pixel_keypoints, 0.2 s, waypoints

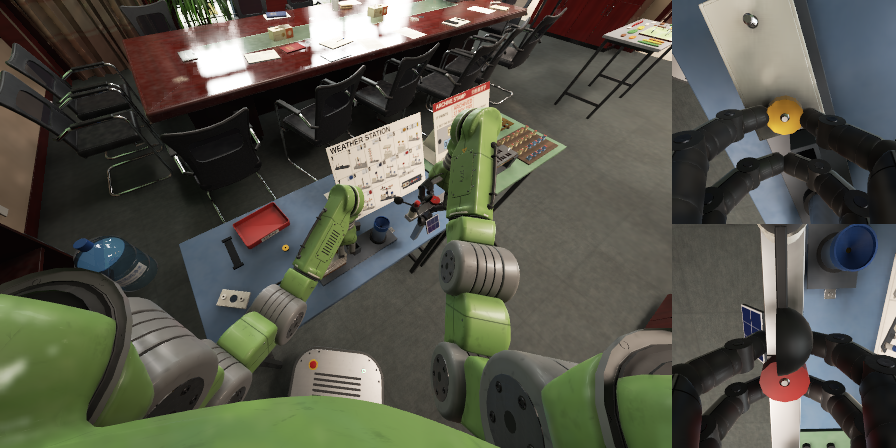R 299 -64 690, 0 56 83, -55 -69 47, 16, tips 19 -15 146, 18 17 145, -18 16 145, -18 -16 145. L 26 82 780, 0 57 82, -23 -80 55, 20, tips 18 18 146, 18 -18 147, -18 -6 142, -18 6 142. Base. Camera 808, 0 -56 -83

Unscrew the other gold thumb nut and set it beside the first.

R612424498598470503593464493t500537477i500447452m500447453r501551458 L505503504502528497508534512t500484493i500525489m500510495r500490495 B500500500
